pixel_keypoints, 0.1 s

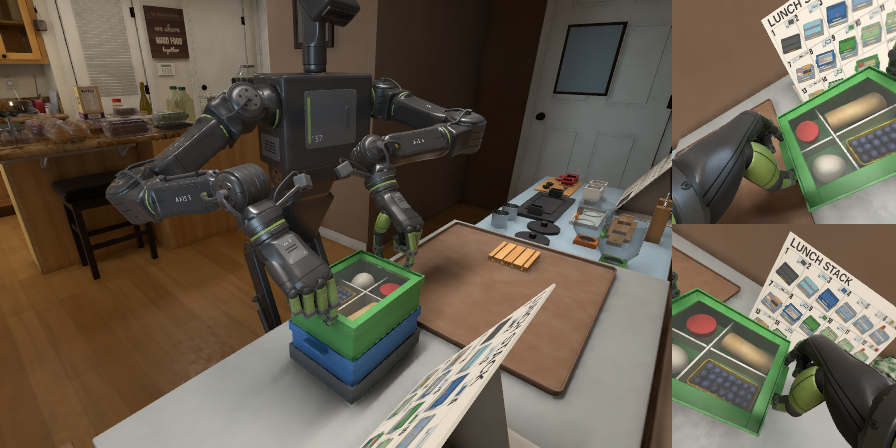R -33 137 588, 10 85 51, 73 29 -63, 30, tips 12 15 124, 14 78 125, 6 43 73, -10 41 65, -22 39 59. L 112 74 731, -13 95 28, -74 -28 62, 30, tips 12 -16 124, 14 -78 126, 6 -44 73, -10 -40 65, -22 -40 58. Base. Camera 512, 0 -92 -40

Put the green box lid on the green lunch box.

R470542511471623507491641513t503501500i501497500m500500499l500500500 L564474505545555501563567506t503499500i501501500m500500499r500500500l500500499 B500500500
